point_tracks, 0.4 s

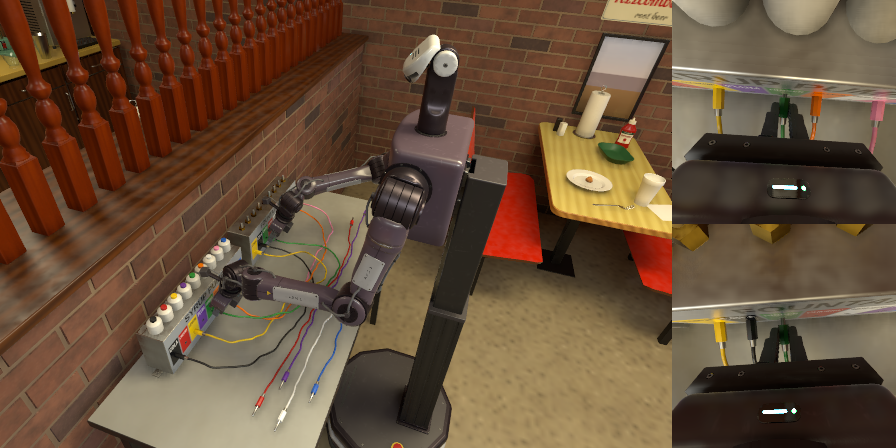R -252 52 1644, -45 62 64, 30 -57 76, 14. L -376 274 1338, -44 63 63, 31 -55 77, 13. Base. Camera 1878, 5 -80 -60
0: (282.0, 216.9, 1.567)
1: (269.0, 238.9, 1.632)
2: (272.6, 233.8, 1.657)
10: (227.7, 288.8, 1.262)
11: (219.9, 305.2, 1.351)
12: (214.4, 312.6, 1.325)
base: (0.000, 0.000, 0.000)

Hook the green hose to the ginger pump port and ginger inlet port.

0: (277.3, 215.1, 1.572)
1: (264.1, 235.4, 1.640)
2: (266.3, 232.5, 1.656)
10: (222.7, 286.7, 1.263)
11: (212.4, 303.6, 1.347)
12: (209.0, 308.0, 1.331)
base: (0.001, 0.000, 0.000)
